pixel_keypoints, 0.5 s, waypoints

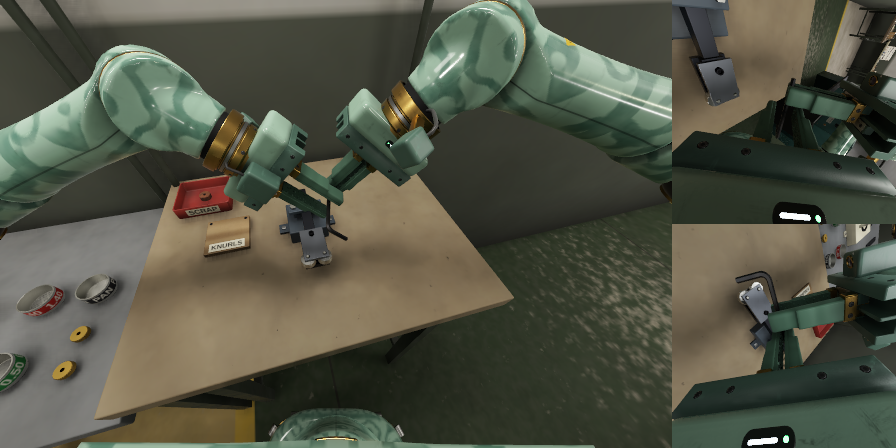R -5 -54 331, -64 49 59, -76 -42 -49, 4. L -13 -30 317, 76 42 50, 65 -50 -58, 24. Base. Camera 390, 0 -65 -76

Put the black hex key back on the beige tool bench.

R556342572507437573497434573 L330338324456406320427459390 B500500500
